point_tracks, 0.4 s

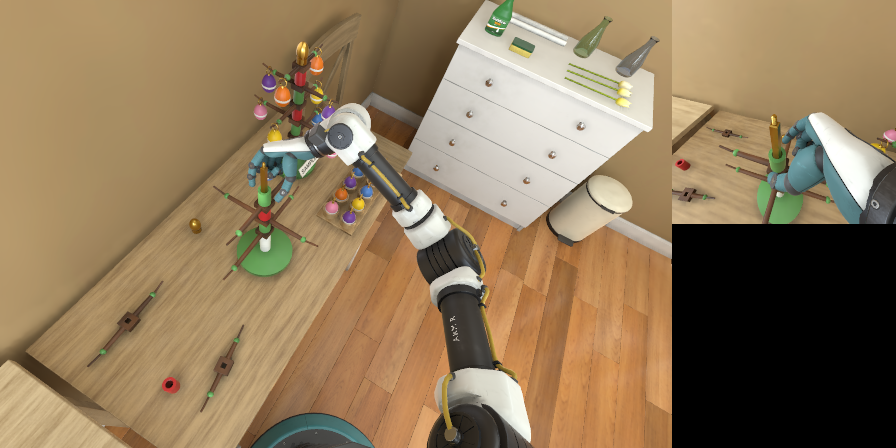R -147 -75 749, -41 83 38, -86 -49 14, 32, tips 15 14 125, 15 80 125, 6 43 74, -10 41 65, -21 39 59. Base. Camera 904, 16 -51 -84
0: (285.6, 135.2, 0.703)
1: (275.5, 193.5, 0.745)
2: (254.9, 181.6, 0.753)
3: (0.015, 0.014, 0.125)
4: (0.015, 0.080, 0.125)
5: (0.006, 0.043, 0.074)
6: (-0.010, 0.041, 0.065)
7: (-0.021, 0.039, 0.059)
base: (0.000, 0.000, 0.000)

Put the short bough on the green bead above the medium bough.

0: (284.9, 111.2, 0.695)
1: (273.2, 170.7, 0.740)
2: (253.4, 158.1, 0.748)
6: (-0.010, 0.040, 0.066)
7: (-0.021, 0.039, 0.060)
